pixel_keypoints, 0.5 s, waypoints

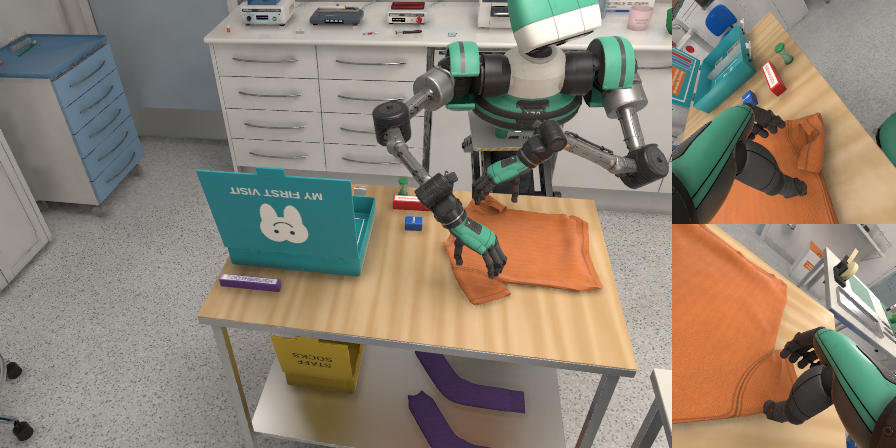R 325 92 1287, 7 79 61, 93 17 -33, 63, tips 15 9 124, 21 85 125, 4 88 125, -12 85 122, -27 86 109. L 429 -72 1480, 6 79 61, 98 6 -17, 80, tips 15 -3 126, 21 -98 126, 4 -98 125, -12 -98 122, -28 -97 106. Base. Camera 1739, -6 -79 -62

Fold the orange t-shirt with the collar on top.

R640468528623525525650534529t500509500i500491500m500489500r500491500l500493500 L688396485698456486663454486t500500498i500509499m500509500r500511500l500510503 B500500500
